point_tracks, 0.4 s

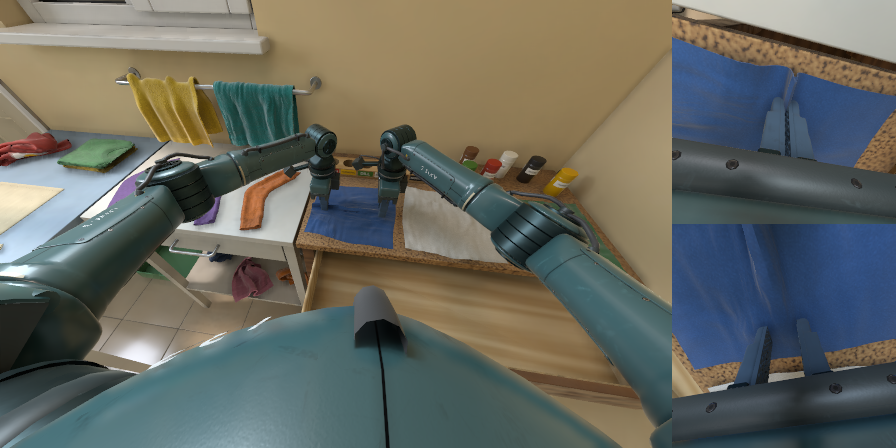R 134 -44 648, -1 65 76, 14 -75 65, 27. L -34 -56 674, 1 64 77, 14 -76 64, 2. Base. Camera 1271, 0 -65 -76
0: (389.2, 173.9, 0.557)
1: (381.1, 213.7, 0.633)
2: (381.3, 202.2, 0.664)
10: (321.5, 171.6, 0.582)
11: (324.5, 201.7, 0.681)
12: (323.2, 206.8, 0.667)
base: (0.000, 0.000, 0.000)

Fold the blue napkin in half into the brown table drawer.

0: (388.9, 175.2, 0.555)
1: (380.9, 218.3, 0.622)
2: (381.1, 200.5, 0.669)
10: (321.4, 172.5, 0.585)
11: (324.2, 202.7, 0.683)
12: (323.1, 207.4, 0.670)
